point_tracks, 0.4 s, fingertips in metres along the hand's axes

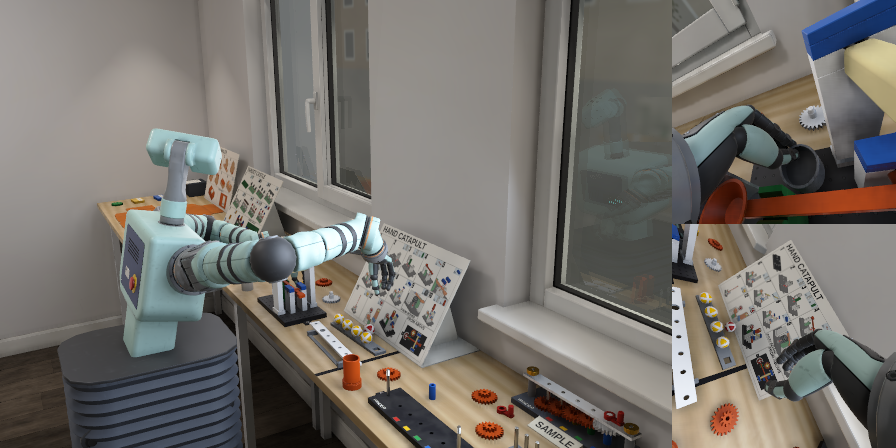R 113 160 1621, 4 96 28, 54 -25 80, 27, tips 13 20 105, 17 59 105, 4 59 105. L -106 207 2107, 30 95 5, -66 24 -71, 2, tips 13 -31 105, 18 -44 106, 4 -47 105. Base. Camera 816, -3 -96 -27
0: (379.4, 241.5, 1.588)
1: (375.6, 290.4, 1.602)
2: (384.7, 284.2, 1.640)
3 thumb: (0.013, 0.020, 0.105)
4 index: (0.017, 0.059, 0.105)
5 middle: (0.004, 0.059, 0.105)
10: (291.3, 251.6, 2.101)
11: (300.0, 287.9, 2.099)
12: (304.8, 285.7, 2.115)
13 thumb: (0.013, -0.031, 0.105)
14 index: (0.018, -0.044, 0.106)
15 middle: (0.004, -0.047, 0.105)
base: (0.000, 0.000, 0.000)

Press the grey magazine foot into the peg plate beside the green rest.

0: (379.4, 241.5, 1.588)
1: (375.7, 290.4, 1.602)
2: (384.7, 284.2, 1.640)
3 thumb: (0.013, 0.019, 0.104)
5 middle: (0.003, 0.058, 0.105)
10: (291.2, 251.6, 2.101)
11: (298.1, 288.7, 2.093)
12: (306.6, 284.9, 2.121)
13 thumb: (0.013, -0.024, 0.104)
14 index: (0.017, -0.056, 0.105)
15 middle: (0.004, -0.055, 0.105)
